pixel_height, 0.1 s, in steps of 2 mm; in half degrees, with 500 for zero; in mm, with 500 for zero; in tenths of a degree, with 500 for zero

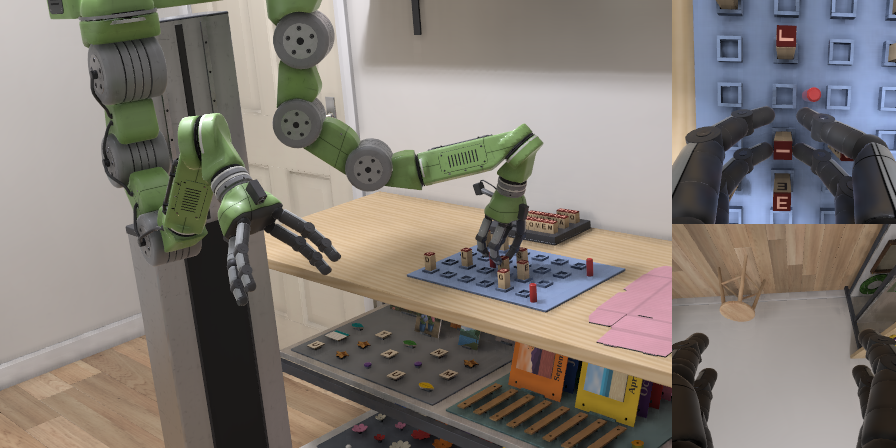R -115 435 1256, 44 71 -55, 78 0 63, 126, tips 18 -74 147, 18 74 147, -18 74 147, -18 -74 147. L 281 661 1914, -20 96 22, 75 0 67, 18, tips 18 18 146, 18 -16 147, -18 -18 146, -18 16 147. Base. Camera 1518, -3 28 96, 99 10 0

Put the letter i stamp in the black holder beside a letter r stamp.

R286273541500500500500 L496253427500501500491t500496500i500505499m500503500r500495499 B500500500
